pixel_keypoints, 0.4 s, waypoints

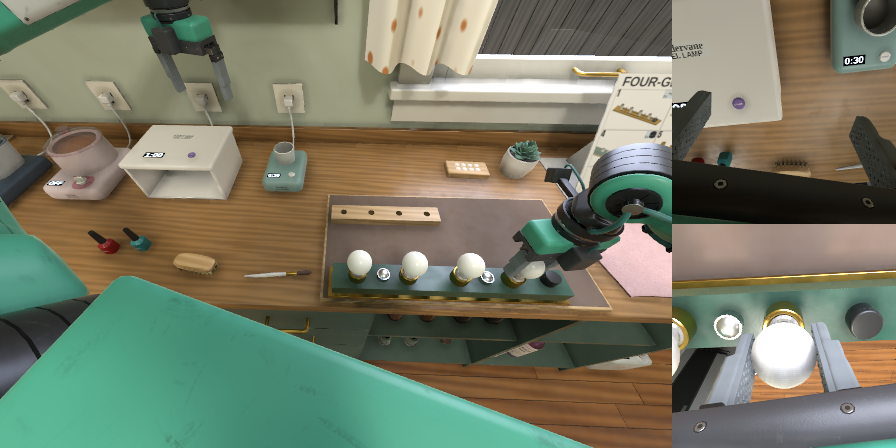R 343 81 453, 0 61 79, 100 -8 6, 43. L -282 -285 529, 0 61 79, 95 25 -20, 110. Base. Camera 1363, 0 -61 -79

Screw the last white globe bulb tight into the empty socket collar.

R736506496671549530703582464 L338192500393305501342292501 B500500500
